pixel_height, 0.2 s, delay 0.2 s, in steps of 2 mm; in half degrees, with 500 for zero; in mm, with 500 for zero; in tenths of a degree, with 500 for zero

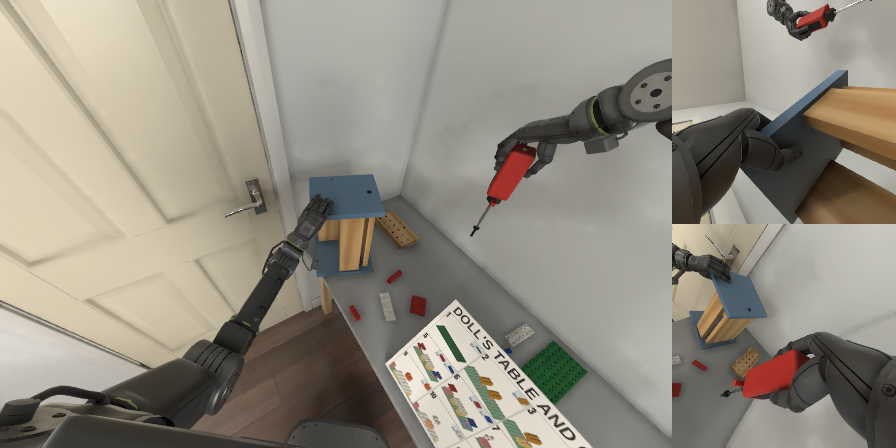R 354 276 405, 10 99 9, -54 -3 84, 37, tips 9 19 104, 27 65 108, 9 72 108, -12 59 104, -23 56 92. L -29 484 518, 35 6 93, -44 89 11, 8, tips 26 -35 103, 19 -60 108, 2 -51 107, -10 -46 102, -24 -70 92. Base. Camera 1549, 0 73 68, 100 0 0

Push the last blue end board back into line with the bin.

R515167637500500500485t505532488i497490499m497477494r500498499l500500500 L339211534500506500492t495471483i500509498m502508497r500502499l500500500 B518511524
